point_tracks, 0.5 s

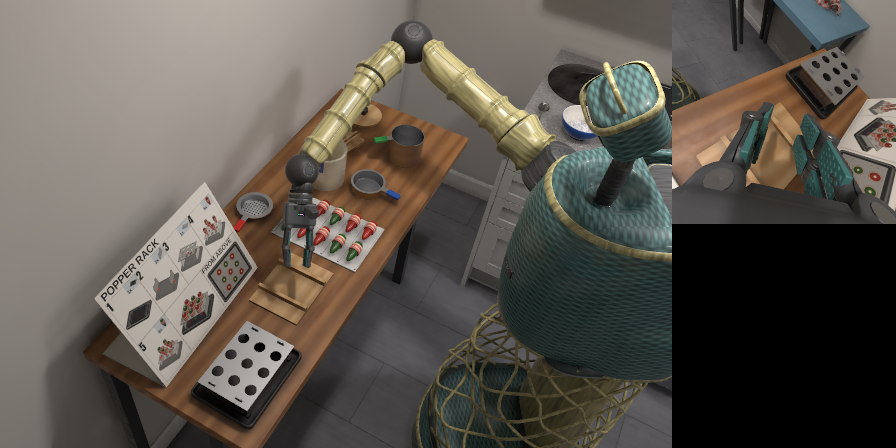R -101 92 1708, -6 100 4, -97 -5 -23, 38. Base. Camera 1464, 6 -67 -74
0: (298.6, 212.3, 1.703)
1: (307.1, 258.9, 1.715)
2: (285.0, 258.2, 1.702)
base: (0.000, 0.000, 0.000)

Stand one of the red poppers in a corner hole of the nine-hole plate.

0: (324.8, 184.4, 1.800)
1: (325.4, 229.6, 1.791)
2: (304.5, 224.8, 1.790)
